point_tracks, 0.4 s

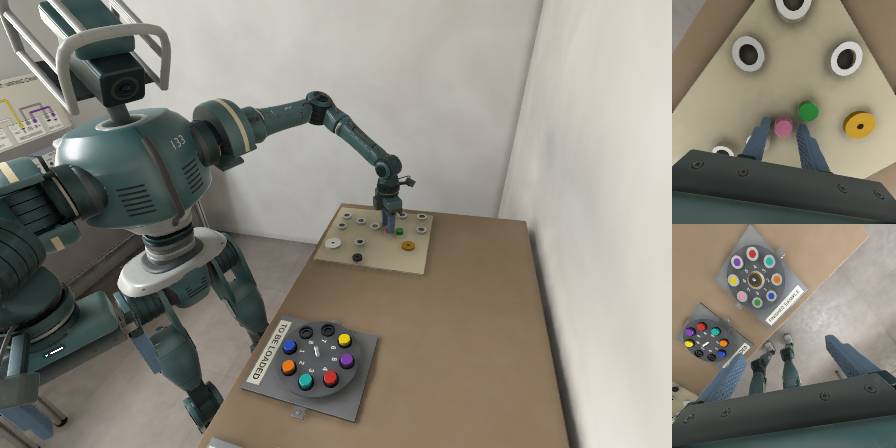R -283 203 417, 9 82 57, -78 41 -47, 110. L 170 6 1125, 8 83 56, 27 52 -81, 37. Base. Camera 1542, -9 -82 -56
0: (44.4, 326.7, 0.349)
1: (155.7, 359.1, 0.448)
2: (36.7, 428.5, 0.386)
10: (387.3, 192.6, 1.058)
11: (390.7, 229.6, 1.101)
12: (383.8, 220.3, 1.148)
base: (0.000, 0.000, 0.000)

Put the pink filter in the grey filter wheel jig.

0: (44.3, 326.9, 0.349)
1: (155.6, 359.2, 0.448)
2: (36.6, 428.6, 0.386)
10: (387.1, 192.8, 1.058)
11: (389.4, 228.2, 1.109)
12: (384.7, 221.9, 1.141)
